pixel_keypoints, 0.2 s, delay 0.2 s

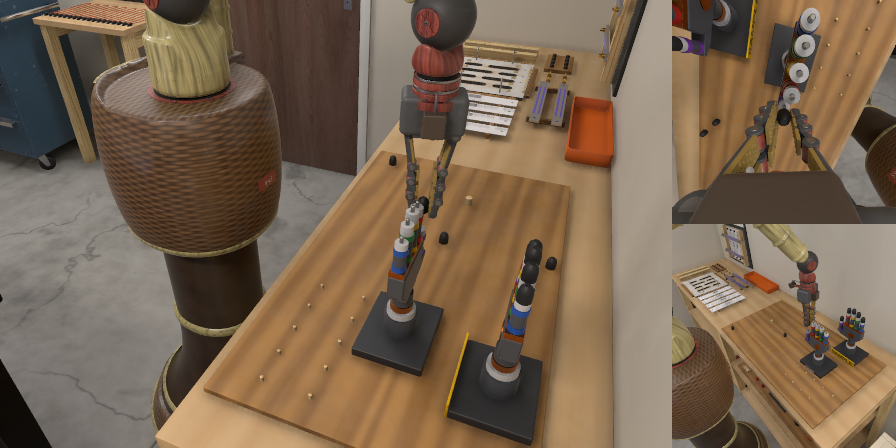R 138 -38 817, 1 81 58, -99 -7 10, 18. Base. Camera 693, 0 -81 -58

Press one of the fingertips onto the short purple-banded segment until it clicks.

R592362503596466503575464502 B500500500
